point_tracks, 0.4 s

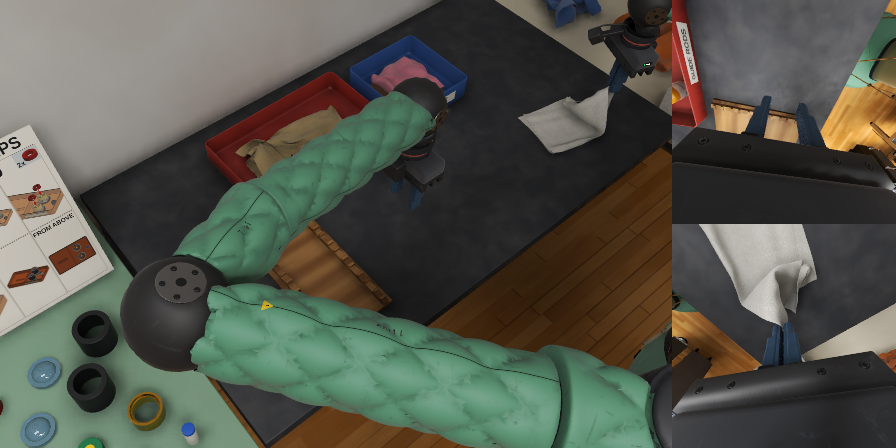R 585 -293 1452, -2 57 82, -27 -80 54, 3. L 121 -52 1199, 0 59 81, 62 63 -46, 36. Base. Camera 1091, 0 -59 -81
0: (634.6, 38.7, 1.353)
1: (615.9, 87.3, 1.446)
2: (610.6, 79.9, 1.458)
10: (410.8, 146.1, 1.102)
11: (415.5, 202.9, 1.186)
12: (393.9, 183.1, 1.212)
base: (0.000, 0.000, 0.000)

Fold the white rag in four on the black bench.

0: (648.1, 39.0, 1.367)
1: (628.4, 86.0, 1.462)
2: (620.8, 79.0, 1.473)
10: (410.8, 146.2, 1.102)
11: (415.5, 202.9, 1.186)
12: (393.9, 183.1, 1.212)
